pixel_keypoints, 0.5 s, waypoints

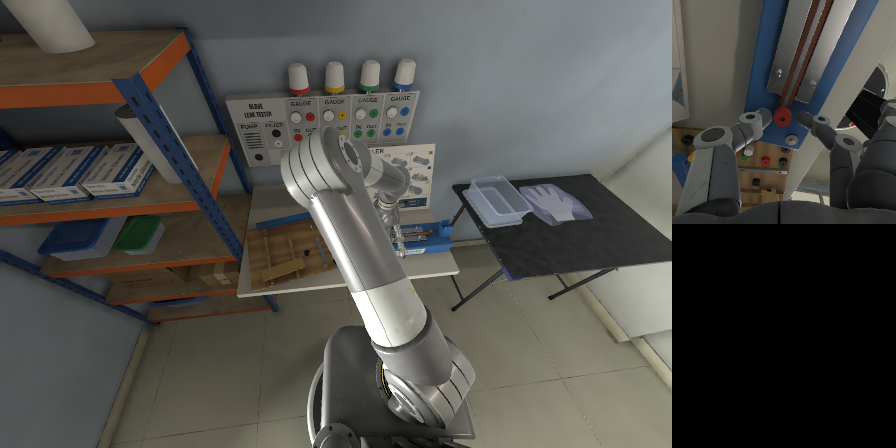R 172 40 911, 0 62 79, 36 73 -58, 33, tips 0 -29 176, 30 123 158, 0 27 178, -30 124 158. Base. Camera 1683, 0 -61 -79

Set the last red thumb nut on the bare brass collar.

R546480484538503485545517486t500499501i500501499m500500500r500501499 B500500500
